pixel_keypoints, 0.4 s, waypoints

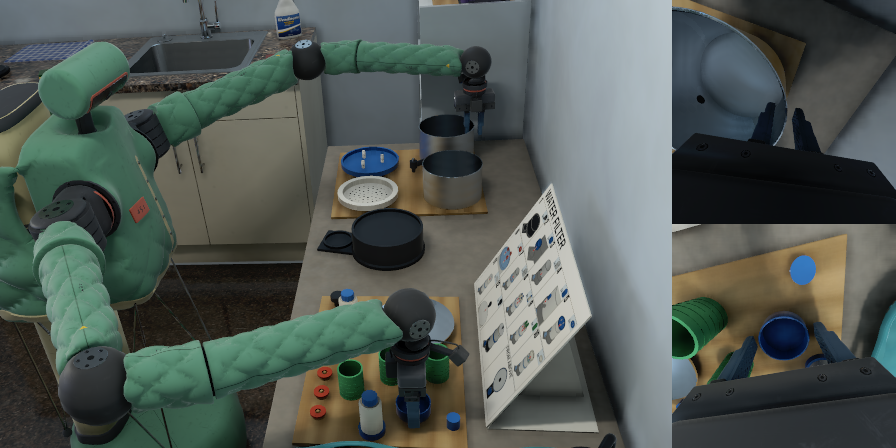R 141 326 1254, 9 84 53, -8 54 -84, 80. L 405 -275 2025, 8 84 53, 100 -7 -4, 26. Base. Camera 984, -8 -84 -53

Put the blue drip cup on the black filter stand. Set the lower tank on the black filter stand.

R573692500575740493575789507 L636302500638359500632359500 B500500500
